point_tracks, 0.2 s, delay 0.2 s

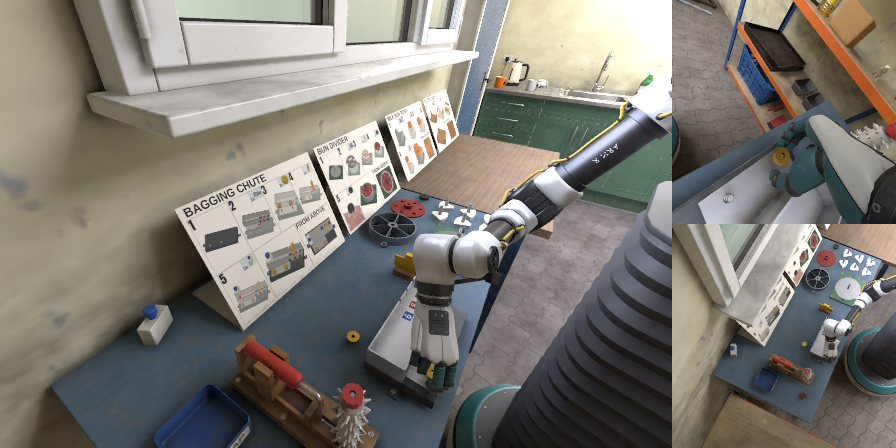R 181 275 572, -5 82 56, -6 56 -83, 35, tips 15 22 124, 24 72 125, 6 72 125, -10 41 61, -22 40 56. Base. Camera 586, 4 -83 -55
0: (447.4, 328.9, 0.504)
1: (428.4, 355.4, 0.594)
2: (434.3, 383.3, 0.549)
3: (0.015, 0.022, 0.124)
4: (0.024, 0.072, 0.125)
5: (0.006, 0.072, 0.125)
6: (-0.010, 0.041, 0.061)
7: (-0.022, 0.040, 0.056)
base: (0.000, 0.000, 0.000)

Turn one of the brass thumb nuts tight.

0: (447.0, 328.4, 0.503)
1: (418.7, 359.4, 0.585)
2: (444.6, 379.3, 0.554)
4: (0.023, 0.072, 0.125)
6: (-0.010, 0.041, 0.064)
7: (-0.021, 0.039, 0.059)
